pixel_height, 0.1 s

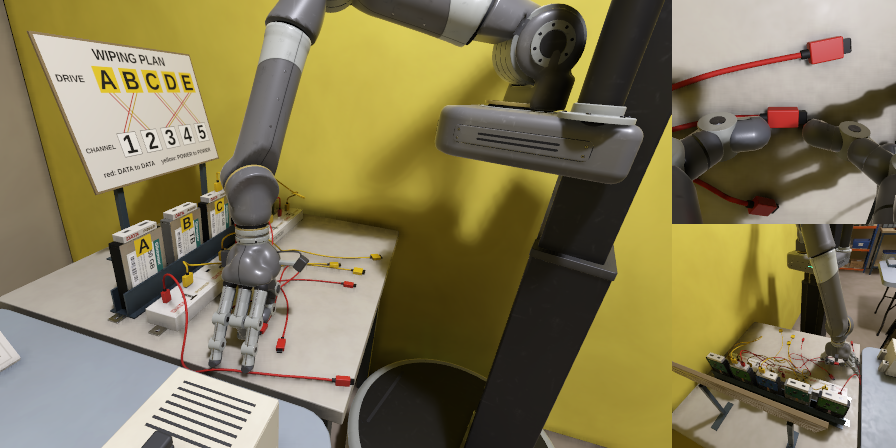R -117 446 516, 7 98 -16, -24 -14 -96, 23, tips 0 -22 157, 30 101 174, 0 24 160, -30 100 175. Base. Camera 454, 3 39 92, 100 -8 0

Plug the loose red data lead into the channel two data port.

R257327005500501500485t500502500i500500500m500494497r500499500 B500500500
